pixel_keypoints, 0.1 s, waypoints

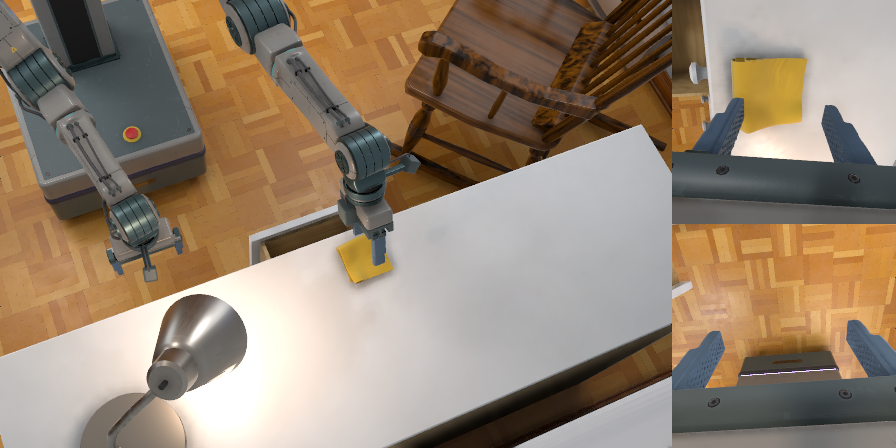R -372 68 1626, -9 38 92, -92 33 -22, 110. L 56 33 1420, 7 68 73, 40 65 -65, 70. Camera 2216, 9 -38 -92

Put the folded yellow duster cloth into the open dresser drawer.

R306517500345533500282566500 L524425493537524496516473495
